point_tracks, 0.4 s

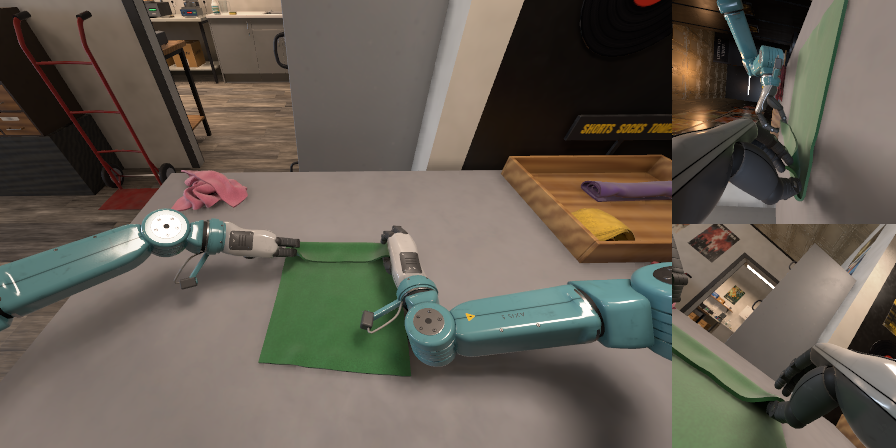R 110 55 571, -9 1 100, 5 -100 1, 19, tips 15 30 124, 21 64 126, 4 64 126. L -111 56 573, 39 15 91, -92 4 38, 20, tips 15 -29 124, 21 -64 125, 4 -64 125. Base. Head 0 43. Camera 1283, 0 -73 -68
0: (405.1, 254.2, 0.452)
1: (385.2, 257.1, 0.571)
2: (386.0, 239.3, 0.572)
3: (0.015, 0.030, 0.124)
4: (0.021, 0.064, 0.126)
5: (0.004, 0.064, 0.126)
10: (245.8, 244.3, 0.464)
11: (276.4, 248.5, 0.581)
12: (291.8, 248.4, 0.565)
13: (0.015, -0.029, 0.124)
14: (0.021, -0.064, 0.125)
15: (0.004, -0.064, 0.125)
base: (0.000, 0.000, 0.000)
head: (0.000, 0.749)

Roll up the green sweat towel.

0: (408.6, 259.1, 0.431)
1: (387.2, 263.6, 0.549)
2: (387.9, 245.0, 0.551)
3: (0.015, 0.029, 0.124)
5: (0.004, 0.064, 0.125)
10: (236.2, 246.7, 0.442)
11: (270.3, 250.6, 0.558)
12: (285.7, 250.5, 0.543)
13: (0.015, -0.030, 0.124)
15: (0.004, -0.063, 0.125)
